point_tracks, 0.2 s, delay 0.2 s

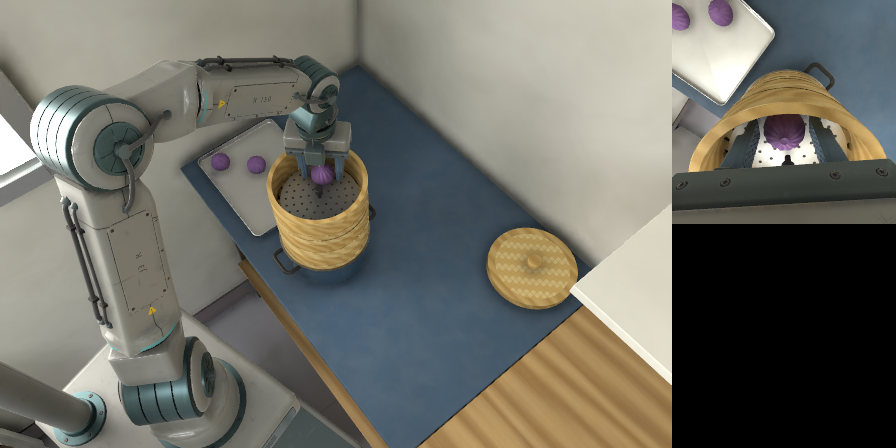R -26 -99 1008, 6 51 86, 99 9 -12, 54. Camera 1042, -5 -51 -86
0: (315.7, 128.6, 0.905)
1: (302.1, 169.2, 1.013)
2: (340.9, 172.2, 1.004)

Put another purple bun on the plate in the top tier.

0: (313.5, 111.3, 0.870)
1: (299.6, 155.2, 0.977)
2: (339.9, 158.2, 0.968)
